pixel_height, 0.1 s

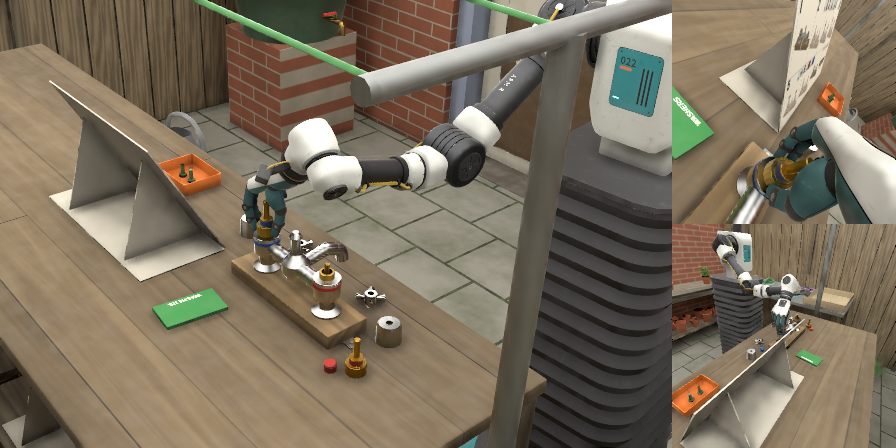R -110 828 1385, 1 100 -1, -75 1 66, 30, tips 16 25 124, 24 69 125, 6 70 125, -11 43 56, -22 42 51. Base. Camera 949, 1 51 86, 100 -2 0

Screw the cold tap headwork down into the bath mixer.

R266224121501541500486t500506499i499497500m500497499r500500500l500500500 B500500500
